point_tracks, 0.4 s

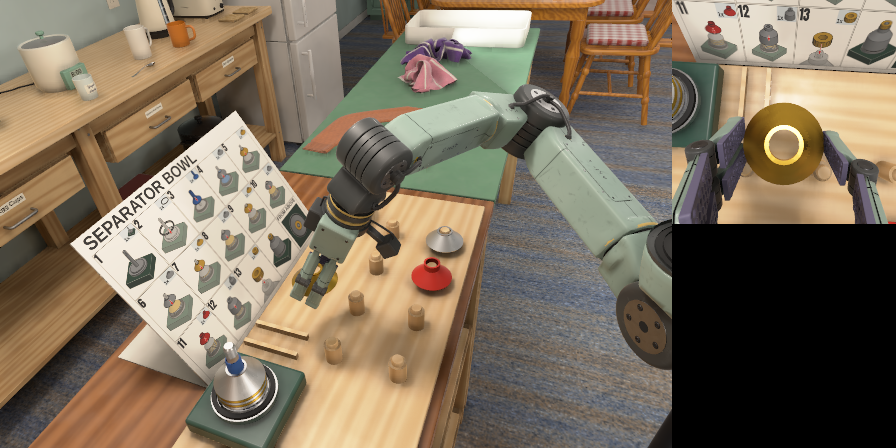R -30 80 745, -31 66 69, 33 -61 72, 69. Base. Camera 648, -9 -79 -61
0: (340.0, 224.2, 0.662)
1: (304.5, 295.9, 0.712)
2: (325.6, 256.2, 0.777)
base: (0.000, 0.000, 0.000)

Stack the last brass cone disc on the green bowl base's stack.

0: (295.4, 243.8, 0.595)
1: (262.6, 324.5, 0.640)
2: (279.2, 280.9, 0.703)
